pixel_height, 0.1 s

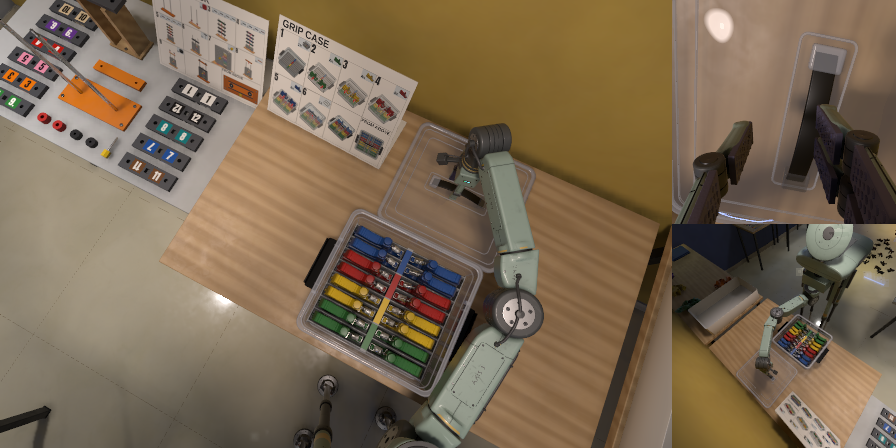R 334 974 355, 1 100 -6, 29 5 95, 46. Base. Camera 1090, 0 97 24, 100 0 0

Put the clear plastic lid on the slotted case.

R464183102505516501500
